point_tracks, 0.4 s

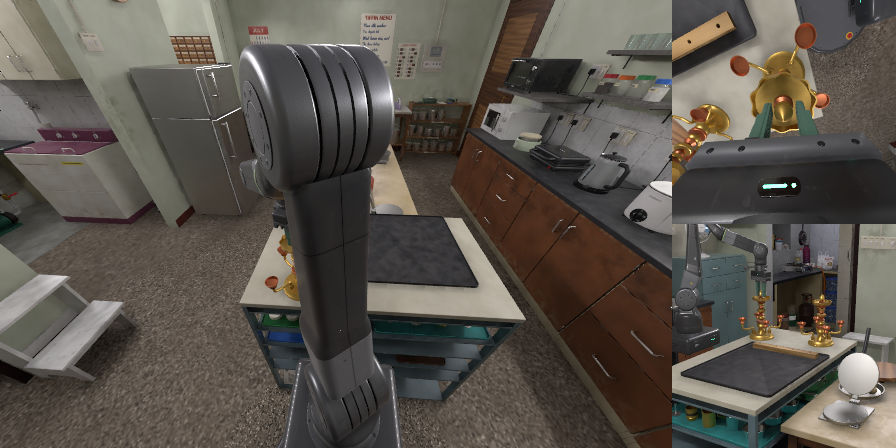R -124 41 676, 0 79 62, -34 58 -74, 33. Base. Camera 679, 0 -79 -61
0: (288.7, 203.0, 0.602)
1: (297.8, 231.2, 0.696)
2: (289.5, 242.1, 0.656)
base: (0.000, 0.000, 0.000)

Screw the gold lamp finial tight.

0: (288.7, 202.7, 0.602)
1: (289.8, 231.8, 0.693)
2: (297.8, 241.2, 0.659)
